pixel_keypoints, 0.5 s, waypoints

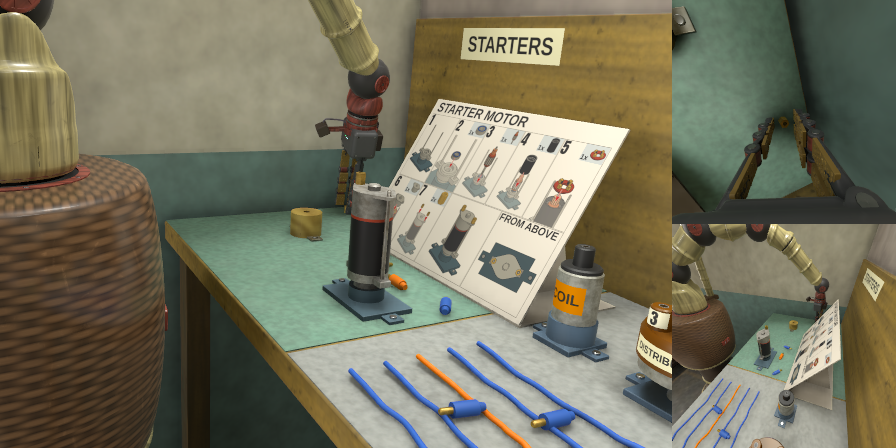R 28 -51 1363, -13 85 51, -23 -53 82, 32. Camera 347, 6 -96 -27

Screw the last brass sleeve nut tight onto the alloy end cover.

R520390500514469507510459493
